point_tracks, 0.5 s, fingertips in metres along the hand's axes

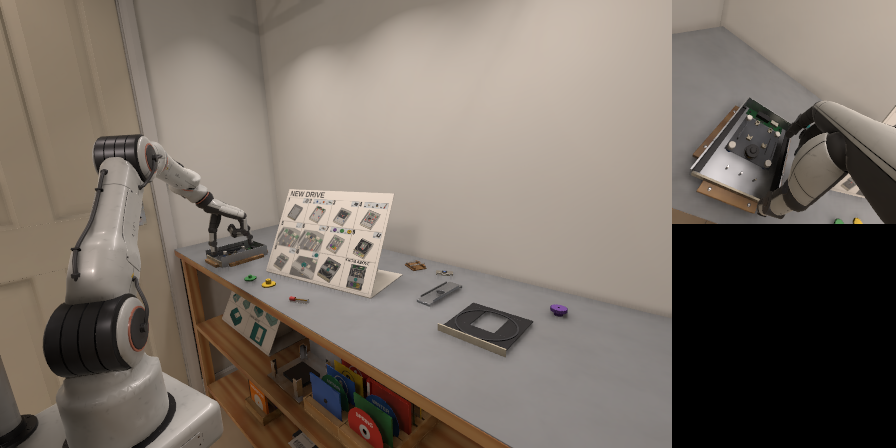R -387 78 1281, 8 97 25, 79 -21 58, 83, tips 22 -5 176, 21 136 178, 9 62 105, -14 57 94, -30 55 85. Base. Camera 419, -7 -97 -23
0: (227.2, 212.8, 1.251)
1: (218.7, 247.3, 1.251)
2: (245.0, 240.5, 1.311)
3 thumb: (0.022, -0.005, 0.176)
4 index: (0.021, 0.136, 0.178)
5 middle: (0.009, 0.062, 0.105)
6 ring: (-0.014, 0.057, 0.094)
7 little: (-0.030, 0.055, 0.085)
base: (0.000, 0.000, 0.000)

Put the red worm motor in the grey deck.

0: (230.1, 212.4, 1.189)
1: (225.3, 246.7, 1.207)
2: (243.7, 242.8, 1.239)
3 thumb: (0.022, 0.021, 0.176)
4 index: (0.021, 0.110, 0.178)
5 middle: (0.009, 0.062, 0.106)
7 little: (-0.030, 0.055, 0.084)
